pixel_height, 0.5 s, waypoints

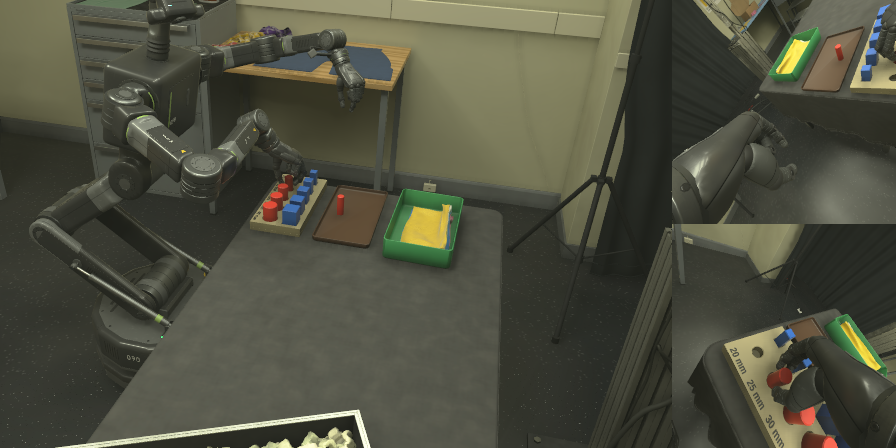R -108 874 1717, 0 100 0, 95 0 30, 24, tips 15 27 124, 24 68 125, 6 66 125, -10 43 56, -22 42 51. L 67 749 2031, 0 100 0, -64 0 77, 16, tips 15 -25 124, 16 -68 126, 6 -44 74, -10 -40 66, -21 -39 60. Base. Camera 932, 2 51 86, 100 -4 0

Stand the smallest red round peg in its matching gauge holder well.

R287180058500500500509t500496500i499503500m500505500r500498508l501497508 L346105183500500500501t500500500i499500499m499500500r500500500l499500499 B500500500
